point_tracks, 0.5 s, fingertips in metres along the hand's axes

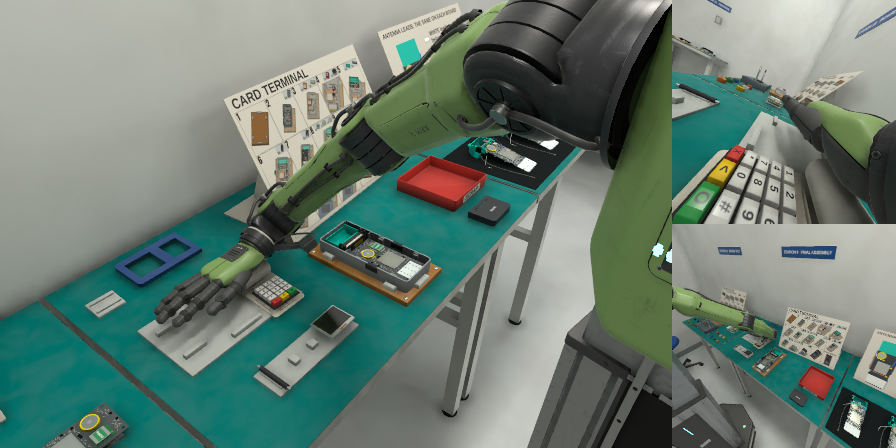R -192 168 870, -21 97 10, -62 -5 -78, 28, tips 55 104 74, 26 140 101, 5 153 102, -18 144 97. Base. Camera 1443, 0 -82 -57
0: (232.4, 254.3, 0.858)
1: (230.0, 323.3, 0.889)
2: (206.8, 326.2, 0.851)
3 thumb: (0.055, 0.104, 0.074)
4 index: (0.026, 0.140, 0.101)
5 middle: (0.005, 0.153, 0.102)
6 ring: (-0.018, 0.144, 0.097)
base: (0.000, 0.000, 0.000)

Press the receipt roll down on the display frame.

0: (231.7, 258.6, 0.861)
1: (231.7, 325.2, 0.899)
2: (208.3, 329.7, 0.862)
4 index: (0.027, 0.143, 0.097)
base: (0.000, 0.000, -0.001)
